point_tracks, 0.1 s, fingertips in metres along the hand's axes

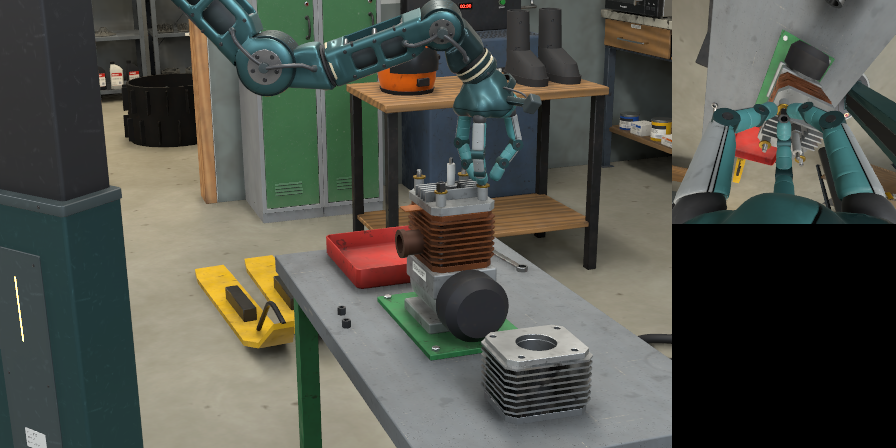R 230 -80 1585, 3 95 30, -98 8 -17, 14, tips 0 -18 152, 11 7 153, -13 8 153. Base. Camera 664, -3 -95 -30
0: (484.2, 95.2, 1.549)
1: (493.3, 170.7, 1.588)
2: (472.3, 172.3, 1.582)
3 thumb: (0.000, -0.018, 0.152)
4 index: (0.011, 0.007, 0.153)
5 middle: (-0.013, 0.008, 0.153)
base: (0.000, 0.000, 0.000)

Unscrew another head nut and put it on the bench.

0: (484.1, 95.0, 1.550)
1: (490.1, 170.4, 1.589)
2: (475.2, 172.1, 1.582)
3 thumb: (0.000, -0.015, 0.151)
4 index: (0.004, 0.002, 0.150)
5 middle: (-0.008, 0.005, 0.150)
